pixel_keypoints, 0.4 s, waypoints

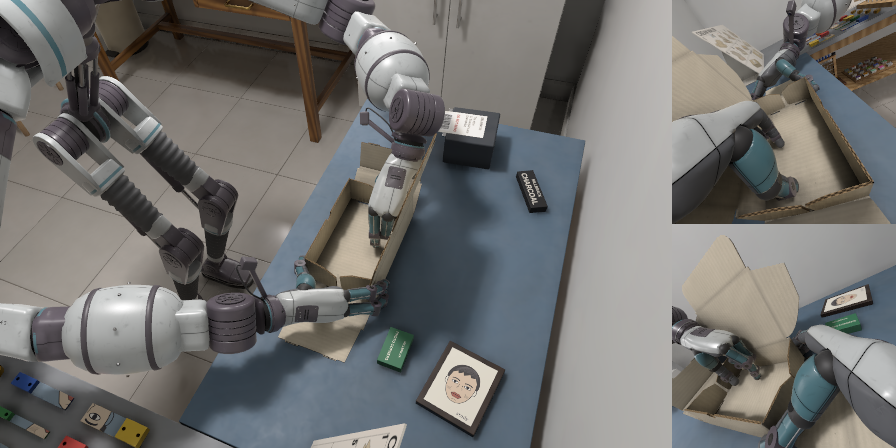R 14 99 1015, 36 -37 86, 92 28 -26, 119, tips 22 -26 144, 30 143 144, 6 142 147. L 94 6 1088, -4 60 80, 26 -77 59, 38, tips 21 -16 153, 21 -96 155, 9 -54 93. Base. Camera 881, -8 -63 -78

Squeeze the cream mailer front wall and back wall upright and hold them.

R484618501474557501539589502t498505502i500495502m499496501 L542396435538448437534470446t501495500i500502500m500500500 B500500500
